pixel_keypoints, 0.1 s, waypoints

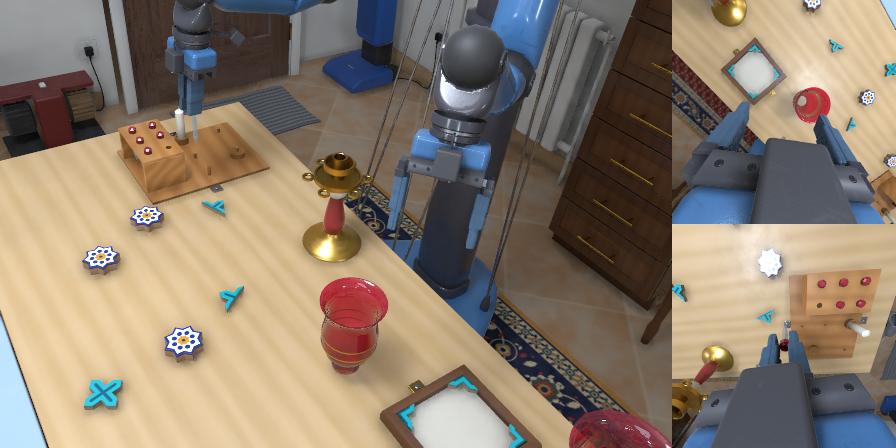R -280 -228 1202, -16 80 58, -66 -52 54, 16. L 128 5 829, -17 92 35, -96 -24 17, 94. Base. Camera 843, 7 -76 -64

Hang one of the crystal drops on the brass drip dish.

R395243456398341460387333456 L616374500 B500500500
